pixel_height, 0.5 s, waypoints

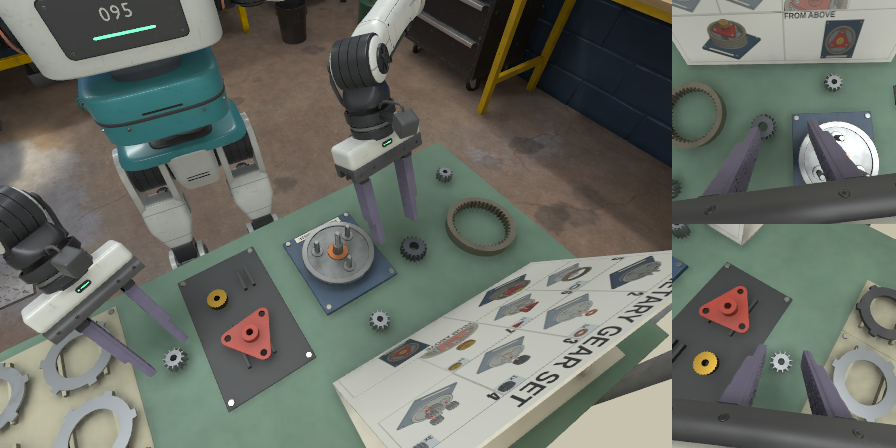R -268 537 167, 43 85 -30, -56 0 -83, 48. L 87 489 360, 25 92 -30, -79 0 -62, 64. Camera 591, -2 81 59, 100 2 0

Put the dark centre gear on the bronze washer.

R161349054 L418233059491493493500
